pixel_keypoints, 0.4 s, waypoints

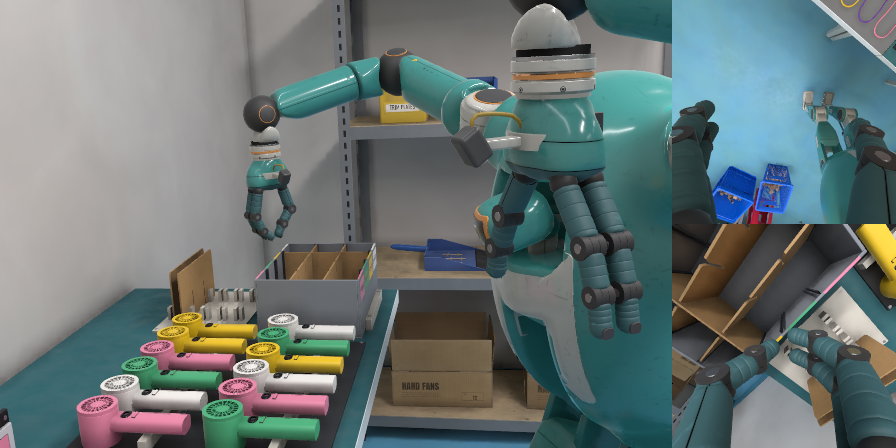R -127 15 1415, 7 98 20, -81 18 -56, 8, tips 0 -13 145, 12 12 146, -12 12 147. L 167 48 553, 5 97 23, -34 -20 92, 126, tips 0 75 145, 12 -74 147, -12 -74 147. Base. Camera 497, -5 -97 -23

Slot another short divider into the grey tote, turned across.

R381422481395511479384513487t500501500i500500500m500500500 L713362500 B500500500
